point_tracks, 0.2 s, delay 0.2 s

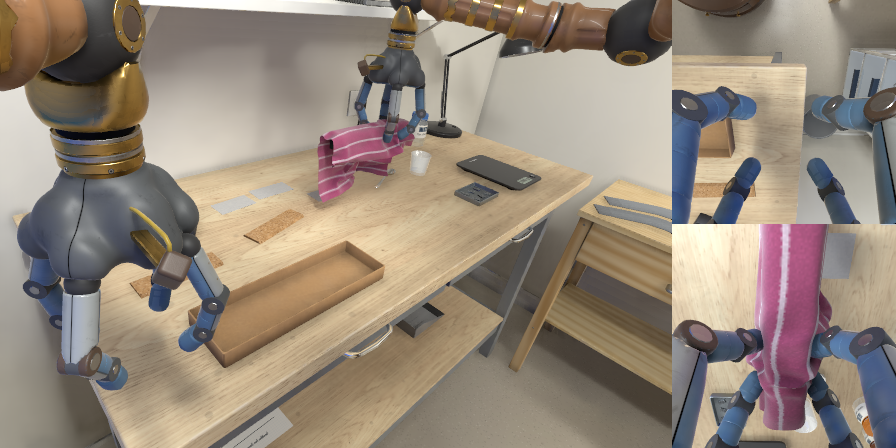R 119 -221 946, -10 86 51, 3 -51 86, 49, tips 0 -37 179, 35 7 178, 8 32 178, -34 -6 178. L -198 107 403, -10 86 51, -2 51 -86, 79, tips 0 49 179, 49 0 179, 0 -49 179, -50 0 179. Base. Camera 1367, 10 -85 -51
0: (394.4, 75.9, 0.885)
1: (386.7, 133.7, 0.916)
2: (384.4, 124.7, 0.976)
3: (0.000, -0.037, 0.179)
4: (0.035, 0.007, 0.178)
5: (0.008, 0.032, 0.178)
6: (-0.034, -0.006, 0.178)
10: (116.5, 228.2, 0.342)
11: (112.5, 370.7, 0.360)
12: (156.7, 296.9, 0.445)
13: (0.000, 0.049, 0.179)
14: (0.049, 0.000, 0.179)
15: (0.000, -0.049, 0.179)
16: (-0.050, 0.000, 0.179)
base: (0.000, 0.000, 0.000)

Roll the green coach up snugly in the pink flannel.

0: (410.1, 93.8, 0.869)
1: (401.1, 150.7, 0.907)
2: (398.5, 142.6, 0.954)
3: (0.000, -0.027, 0.175)
4: (0.021, 0.000, 0.173)
5: (0.000, 0.018, 0.173)
6: (-0.020, 0.000, 0.172)
10: (116.6, 228.2, 0.341)
11: (112.8, 370.8, 0.360)
12: (157.0, 296.9, 0.445)
